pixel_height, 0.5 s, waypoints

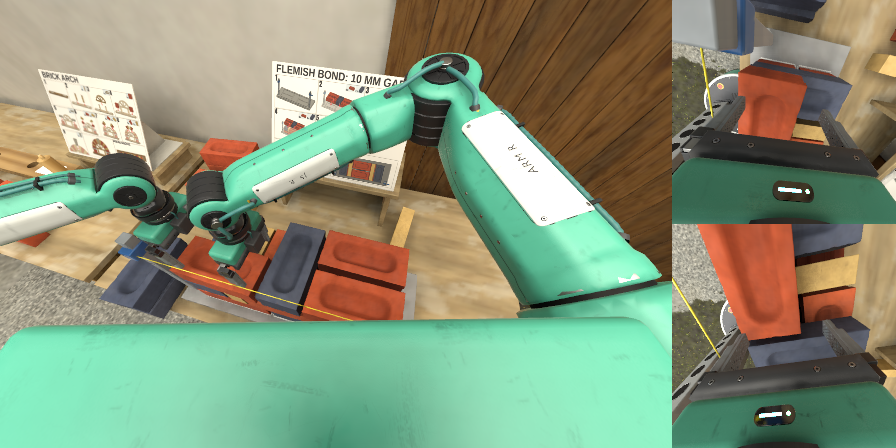R -191 477 224, -1 100 0, 27 0 96, 110. L -347 479 269, 0 100 1, 26 -1 96, 110. Base. Head -1 56. Camera 735, 0 83 56, 100 0 0

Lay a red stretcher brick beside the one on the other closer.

R309203264500492499500 L253194263500492501500 B500500500
